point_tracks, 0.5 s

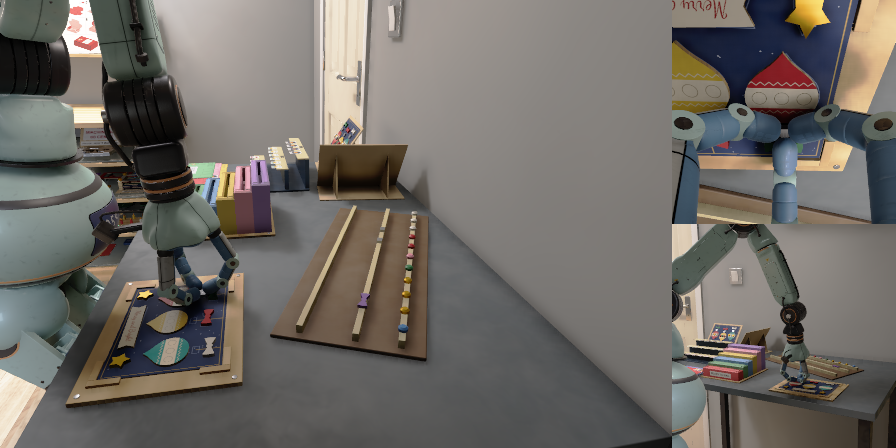R -190 97 580, 10 90 42, 29 -43 85, 8, tips 0 -11 132, 9 7 133, -11 7 133. Base. Camera 336, 2 -92 -40
0: (176.9, 214.6, 0.530)
1: (193.5, 298.6, 0.569)
2: (204.9, 287.2, 0.592)
3: (0.000, -0.011, 0.132)
4: (0.009, 0.007, 0.133)
5: (-0.011, 0.007, 0.133)
base: (0.000, 0.000, 0.000)

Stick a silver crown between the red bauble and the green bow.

0: (177.2, 215.4, 0.530)
1: (192.5, 300.4, 0.567)
2: (205.9, 286.9, 0.595)
3: (0.000, -0.015, 0.132)
4: (0.012, 0.009, 0.132)
5: (-0.014, 0.009, 0.133)
